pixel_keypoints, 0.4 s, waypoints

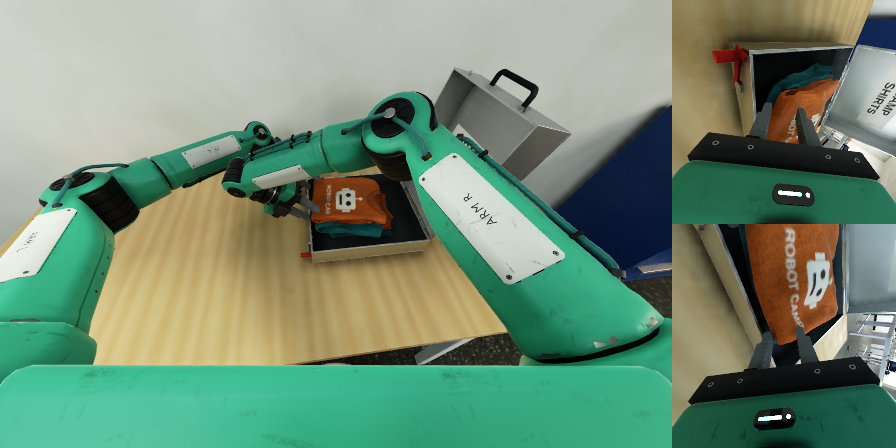R -73 -33 650, 71 36 61, 70 -45 -55, 34. L -80 -140 738, 71 49 51, 71 -46 -53, 36. Base. Head 0 50. Camera 584, 0 -64 -77

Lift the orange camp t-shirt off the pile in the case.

R443459522472492519484479520 L449406518484432517473445516 B500500500
